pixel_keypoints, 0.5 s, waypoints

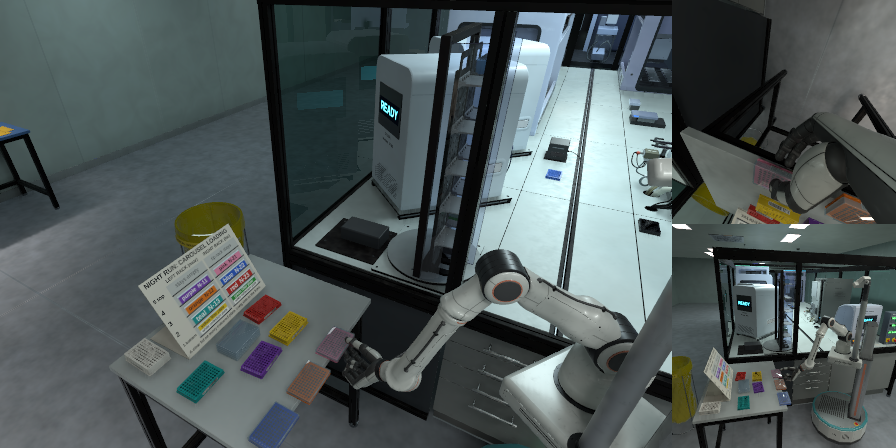R 46 423 1369, -63 -41 66, 2 85 53, 32, tips 22 41 176, 33 94 178, 9 94 177, -14 57 93, -30 56 84. Base. Camera 1094, -1 -85 -53

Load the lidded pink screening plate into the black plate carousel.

R533713503509670501509688505t499500501i500499500m500498501r500500501l500500500 B500500500
